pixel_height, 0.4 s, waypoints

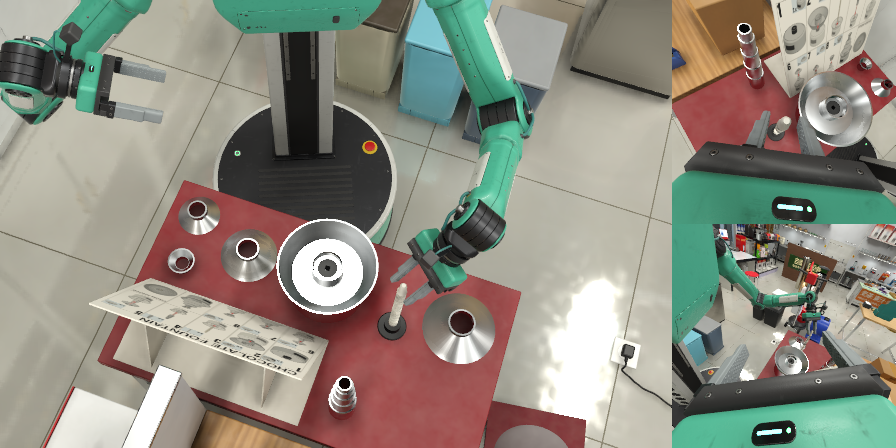R -275 1122 715, 95 32 -3, 11 -41 -91, 110. L 154 1423 485, -56 78 -29, -47 0 89, 41. Camera 1683, 2 92 40, 100 -2 0

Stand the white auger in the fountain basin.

R156094561 L403288260500499500460
